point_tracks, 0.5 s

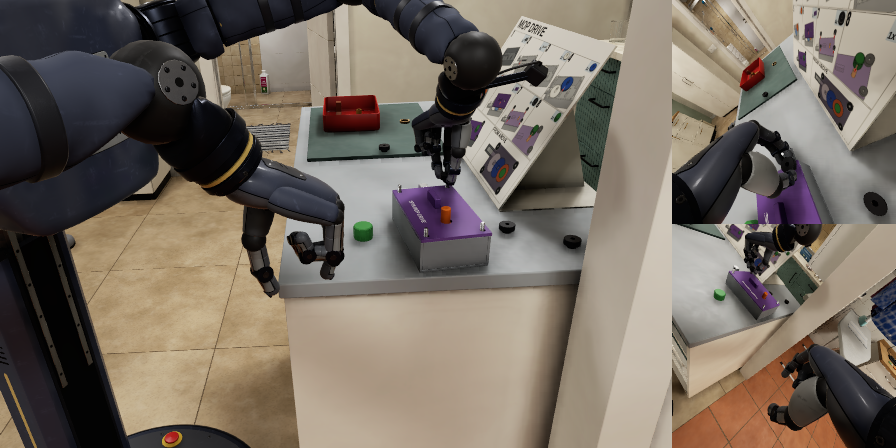R -35 50 528, 4 89 45, 90 -23 36, 27, tips 15 17 124, 15 75 125, 6 43 74, -10 41 66, -21 39 59. L 181 -84 876, 4 89 45, 17 44 -88, 15, tips 16 -31 125, 23 -62 126, 6 -60 125, -10 -43 56, -22 -42 51. Base. Camera 1286, -4 -89 -45
0: (289.2, 157.6, 0.474)
1: (276.8, 280.0, 0.519)
2: (321.1, 267.5, 0.536)
3: (0.015, 0.017, 0.124)
4: (0.015, 0.075, 0.125)
5: (0.006, 0.043, 0.074)
6: (-0.010, 0.041, 0.066)
7: (-0.021, 0.039, 0.059)
10: (450.4, 98.0, 0.822)
11: (450.3, 175.4, 0.861)
12: (442.7, 167.8, 0.892)
13: (0.016, -0.031, 0.125)
14: (0.023, -0.062, 0.126)
15: (0.006, -0.060, 0.125)
16: (-0.010, -0.043, 0.056)
17: (-0.022, -0.042, 0.051)
base: (0.000, 0.000, 0.000)

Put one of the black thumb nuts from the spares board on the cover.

0: (289.2, 157.6, 0.474)
1: (276.9, 280.0, 0.519)
2: (321.1, 267.5, 0.536)
3: (0.015, 0.018, 0.124)
5: (0.006, 0.043, 0.073)
7: (-0.021, 0.038, 0.059)
10: (450.5, 101.6, 0.824)
11: (448.9, 177.0, 0.869)
12: (444.5, 172.5, 0.887)
13: (0.018, -0.048, 0.119)
14: (0.022, -0.052, 0.123)
15: (0.006, -0.054, 0.122)
17: (-0.021, -0.042, 0.051)
